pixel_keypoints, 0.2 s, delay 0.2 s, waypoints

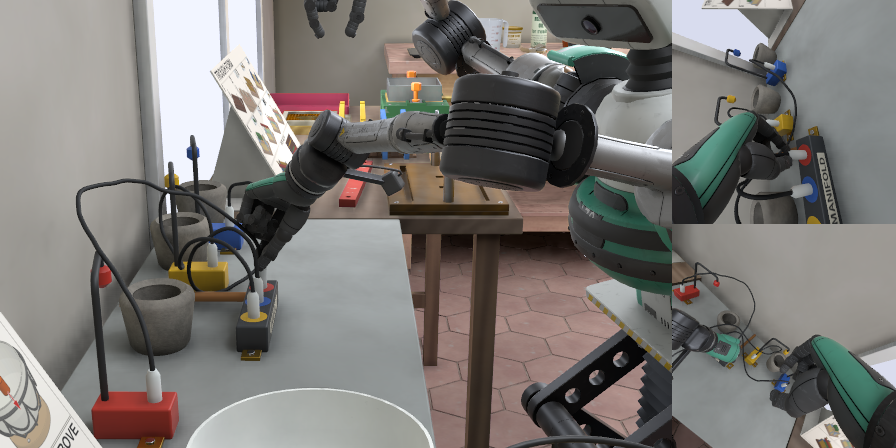R -2 -272 1248, 0 95 31, -98 5 -17, 16, tips 15 25 124, 16 68 126, 6 44 74, -10 41 66, -21 39 60. L -98 49 1219, -40 91 13, 37 29 -88, 0, tips 12 -42 124, 16 -60 126, 7 -44 68, -10 -41 60, -21 -40 55. Base. Camera 1343, -1 -95 -30

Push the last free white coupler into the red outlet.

R497106500507207500485208500t500500500i499500500m500500499r500499498l500500500 L460424499428550499424543499t503492498i501512497m500500500r500500499l500500499 B500499500
